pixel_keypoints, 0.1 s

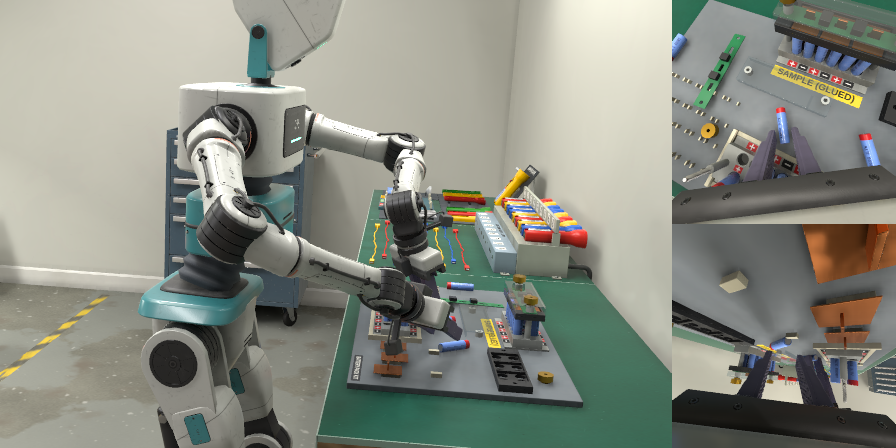R 206 203 1615, 47 36 80, -82 -15 55, 44. L 204 197 1777, 28 89 36, 47 20 -86, 29. Base. Camera 554, 5 -98 -19

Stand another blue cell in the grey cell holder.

R581630500 L581566500602645500589635500
